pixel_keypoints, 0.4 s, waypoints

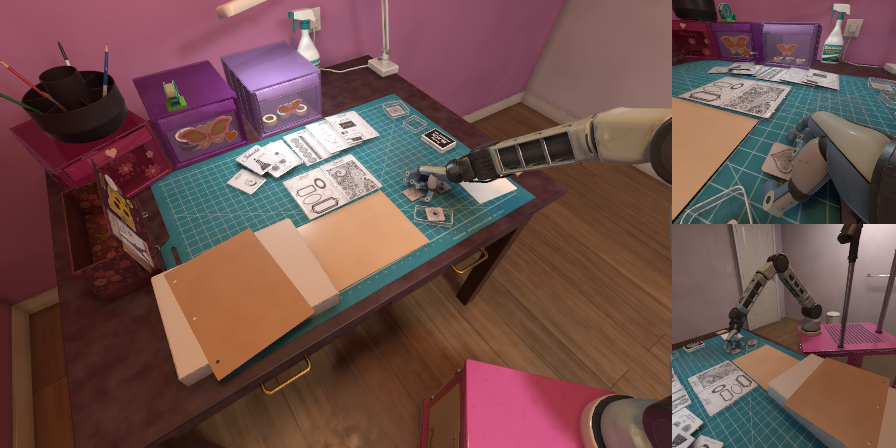R 221 -88 958, -52 75 41, -53 -66 54, 38, tips 12 5 96, 12 74 96, 5 37 62, -8 34 56, -18 33 50. Camera 1454, 0 -63 -78

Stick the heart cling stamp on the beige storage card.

R601405508580464510569449505t500507495i501491495m500500500r500500500l500500500
